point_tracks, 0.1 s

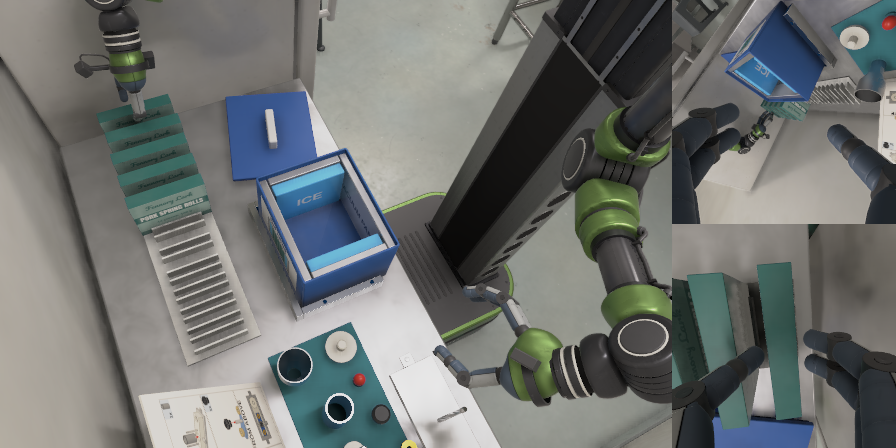R -397 -234 1027, -25 42 87, -41 -86 29, 33, tips 0 -26 146, 12 25 147, -12 25 147. L 174 141 732, -62 -30 72, -50 86 -7, 74, tips 0 46 146, 12 -45 147, -12 -45 147. Base. Camera 1823, 9 -45 -89
0: (126.4, 61.6, 0.923)
1: (136.6, 114.4, 1.020)
2: (128.5, 92.8, 1.035)
3: (0.000, -0.026, 0.146)
4: (0.012, 0.025, 0.147)
5: (-0.012, 0.025, 0.147)
10: (536.6, 366.7, 0.646)
11: (442.8, 353.4, 0.729)
12: (475.6, 294.4, 0.736)
13: (0.000, 0.046, 0.146)
14: (0.012, -0.045, 0.147)
15: (-0.012, -0.045, 0.147)
base: (0.000, 0.000, 0.000)

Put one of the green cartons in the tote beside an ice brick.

0: (128.1, 66.8, 0.933)
1: (137.1, 116.6, 1.032)
2: (130.5, 98.9, 1.044)
3: (0.000, -0.021, 0.146)
4: (0.012, 0.020, 0.147)
5: (-0.012, 0.020, 0.147)
10: (536.5, 366.8, 0.646)
11: (442.6, 353.6, 0.729)
12: (475.7, 294.2, 0.736)
13: (0.000, 0.047, 0.146)
